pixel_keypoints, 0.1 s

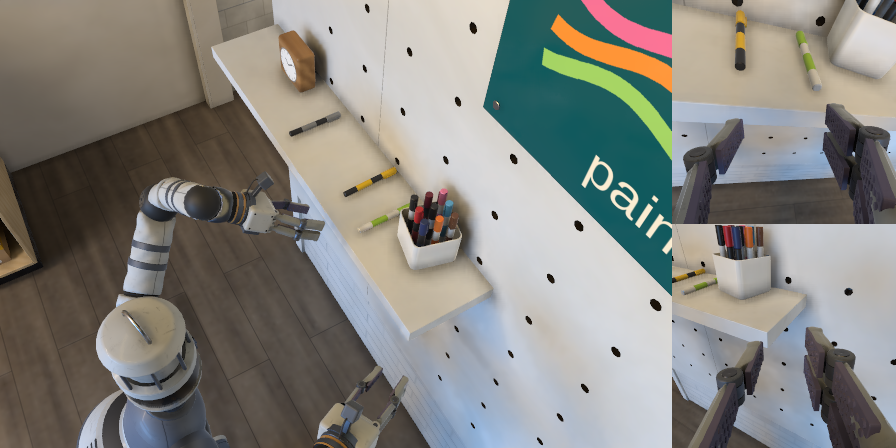R 86 271 1067, 55 -49 67, 82 44 -36, 36. L -59 -10 1314, 85 13 51, 36 56 -74, 70. Camera 2330, 0 -58 -81

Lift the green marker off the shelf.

R518804483544710477572738478 L445469480507490479488461482
